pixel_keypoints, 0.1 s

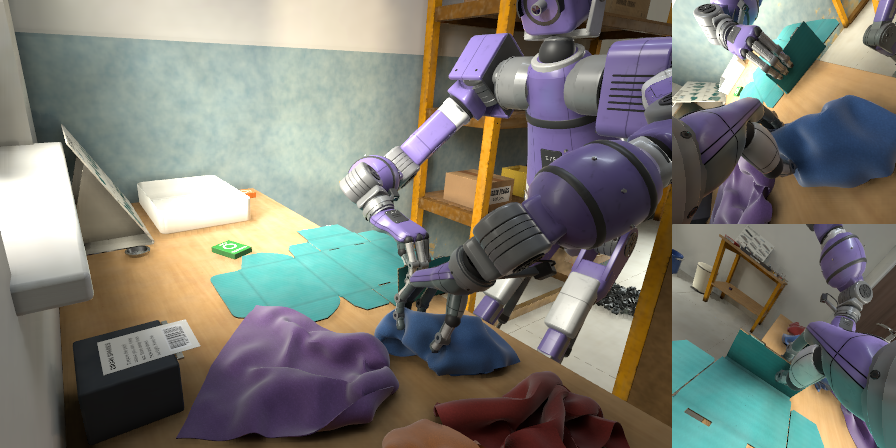R 156 101 829, 17 98 8, 55 -3 -84, 0, tips 16 41 124, 22 53 126, 4 53 125, -13 52 121. L 140 172 662, -24 94 23, 38 31 -87, 40, tips 15 -23 123, 21 -74 125, 4 -82 124, -13 -78 121. Base. Camera 1155, 2 -94 -33

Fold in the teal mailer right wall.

R569485500t500524489i497481491m501494497r501497499 L614549497598668506581644488t501491499i500506499m500504501r500504500
